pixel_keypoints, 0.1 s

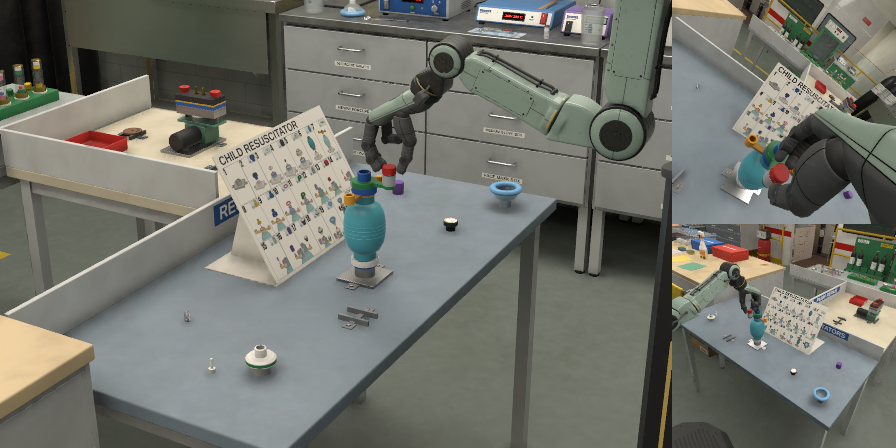R 108 -120 2149, 2 92 39, -83 -20 52, 31, tips 19 31 148, 31 81 150, 8 81 149, -13 49 78. Base. Camera 994, -2 -92 -39

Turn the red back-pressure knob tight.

R553324501567412503539407498t500500500i500500500m500499500r500500501 B500500500
